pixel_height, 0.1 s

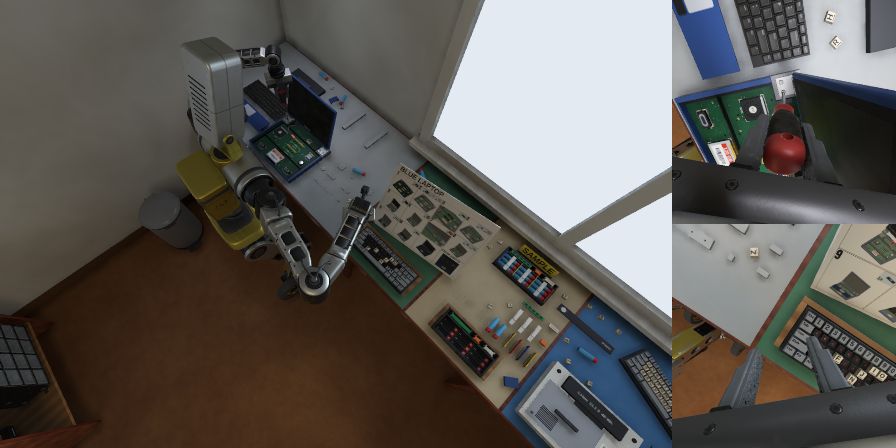R 56 1095 511, 1 97 26, 100 0 -5, 48. L -271 1080 1138, -1 100 2, 96 0 28, 32. Base. Camera 1268, -2 91 41, 100 2 0

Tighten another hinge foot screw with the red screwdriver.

R356219173 L282095183500532500497 B500500500
